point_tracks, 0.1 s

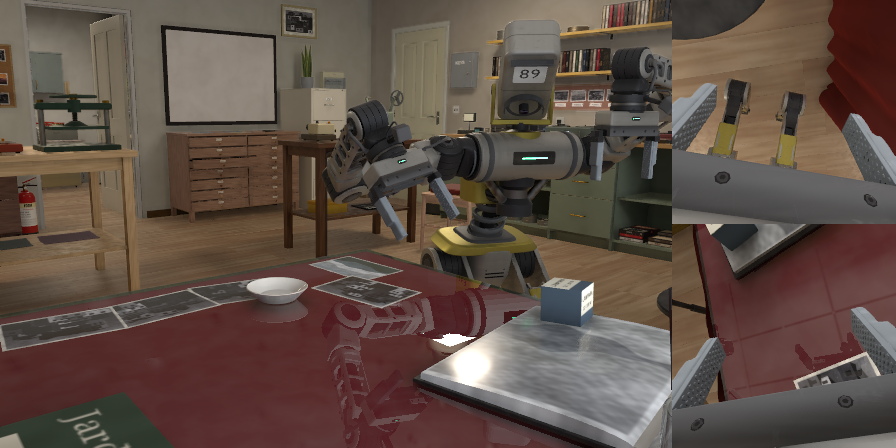R 152 -5 997, 46 85 -24, -81 29 -52, 110. L 564 -100 1172, 0 98 19, -96 5 -26, 110. Camera 323, 0 -98 -19
0: (390.8, 161.1, 1.026)
1: (452.5, 209.6, 1.030)
2: (396.2, 231.8, 0.963)
10: (626.5, 110.4, 1.149)
11: (592.8, 173.1, 1.154)
12: (647.8, 171.5, 1.189)

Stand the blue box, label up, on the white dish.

0: (413.5, 171.8, 0.991)
1: (476.7, 221.9, 0.999)
2: (424.5, 243.8, 0.923)
10: (626.5, 110.4, 1.149)
11: (592.8, 173.0, 1.154)
12: (647.8, 171.4, 1.189)
